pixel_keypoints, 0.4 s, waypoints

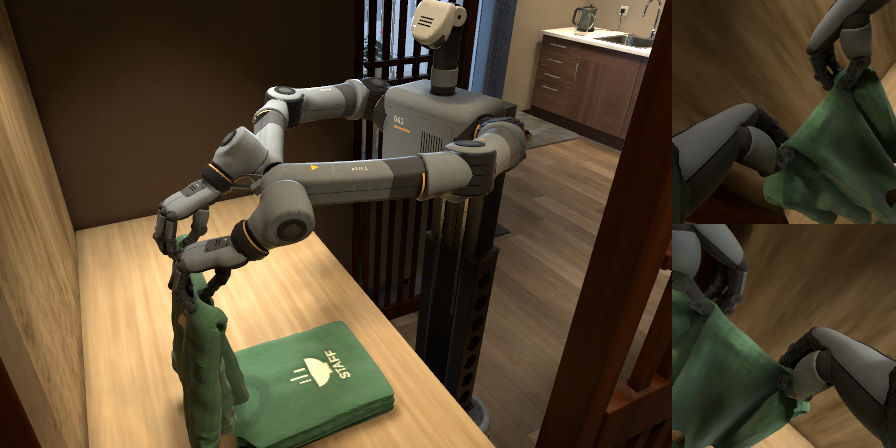R -289 51 959, -21 92 35, -78 6 -62, 2, tips 15 42 122, 25 59 125, 6 61 126, -13 52 121. L -223 118 839, -26 84 47, 96 20 17, 2, tips 20 -42 122, 25 -61 125, 6 -59 125, -13 -53 121. Base. Camera 935, -1 -86 -50

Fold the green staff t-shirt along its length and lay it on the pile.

R352449501350537499342539503t506527487i498480492m500487494r500500500 L374514500369607499359604500t501474486i498521491m500511495r500499500 B500500500
